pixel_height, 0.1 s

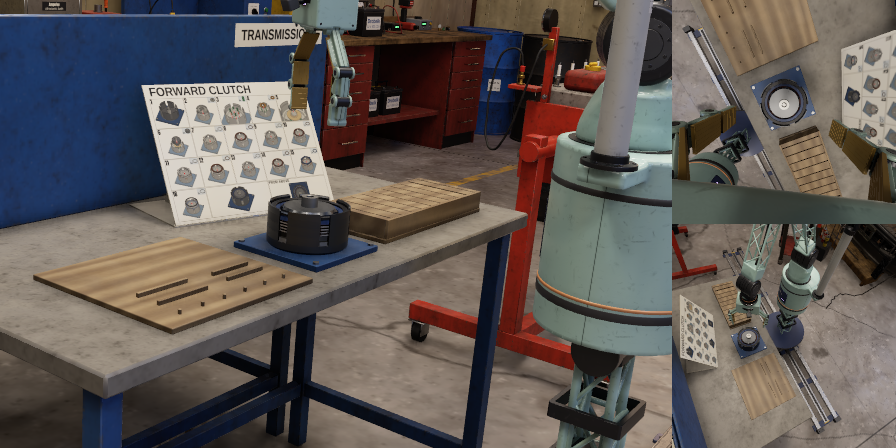R -14 283 1768, 0 100 0, -41 0 91, 170. Camera 535, 2 27 96, 100 -8 0

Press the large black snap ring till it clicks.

done
